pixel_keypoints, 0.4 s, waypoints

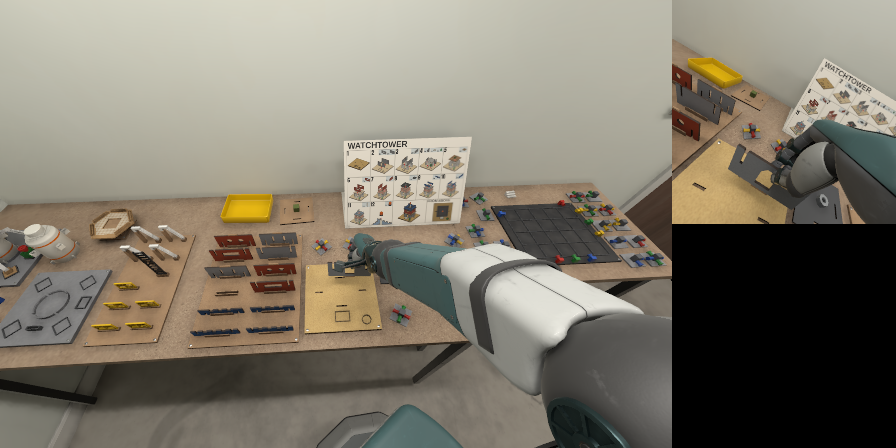R 47 105 705, -22 62 75, 4 -76 64, 0, tips 15 41 123, 23 53 125, 6 53 125. Base. Head 52 50. Camera 732, 0 -64 -77

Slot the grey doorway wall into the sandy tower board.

R524562462509597474509587473t506540474i494476487m498479487 B500500500 E499500
